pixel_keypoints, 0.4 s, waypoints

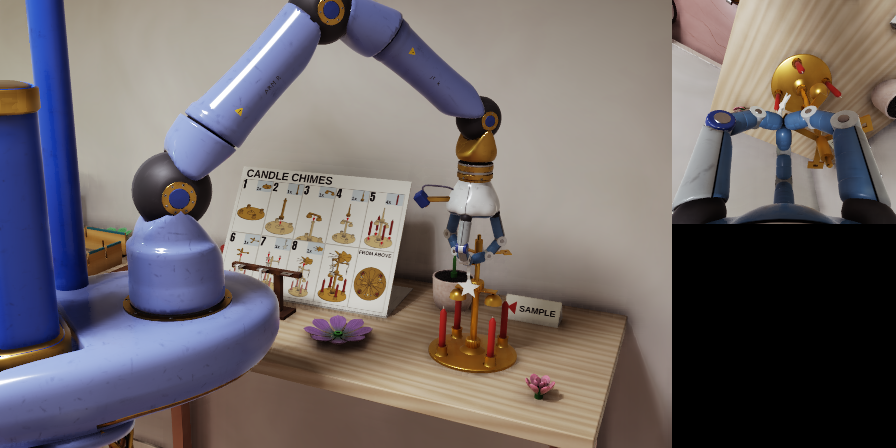R 233 68 1268, -1 96 27, 44 -23 87, 5, tips 0 -11 133, 9 5 133, -10 5 133. Base. Camera 598, 1 -96 -27

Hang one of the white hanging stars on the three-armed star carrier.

R636456500628560498634552502t500497500i503502500m497502500
